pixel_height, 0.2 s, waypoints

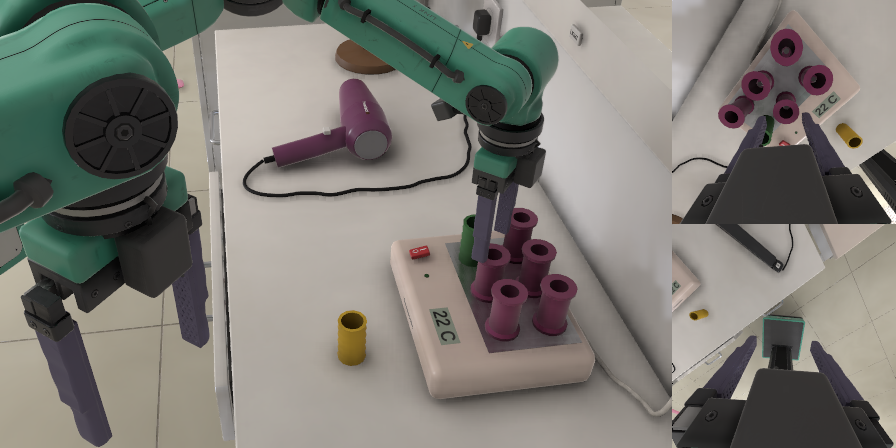R -119 369 306, 0 100 0, -53 0 -85, 80. L 190 585 695, 1 100 0, -56 1 -83, 52. Camera 721, 0 63 78, 100 0 0

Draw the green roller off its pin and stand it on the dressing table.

R145371352500500500500 L484211150500500501500
